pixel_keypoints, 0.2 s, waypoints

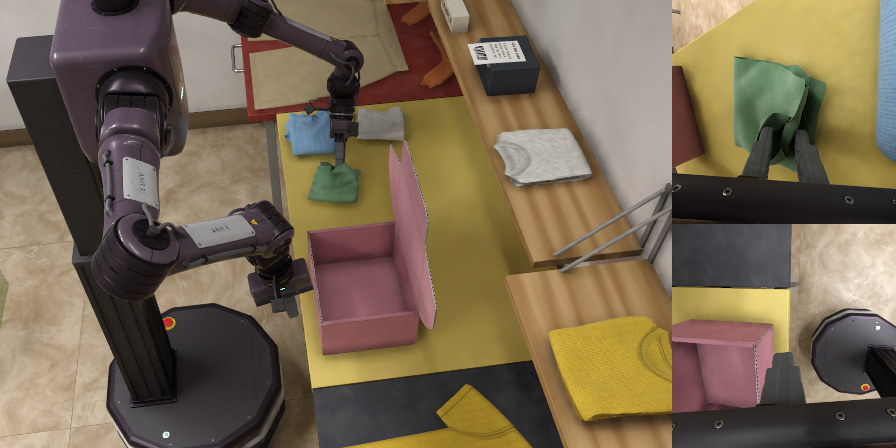R -86 169 1444, 18 63 75, -96 29 -2, 0. L 11 -156 1952, -3 98 17, 12 -17 98, 22. Base. Camera 1397, -1 -66 -75

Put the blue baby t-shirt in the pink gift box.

R441574500 L505339500505406502503409503 B500500500
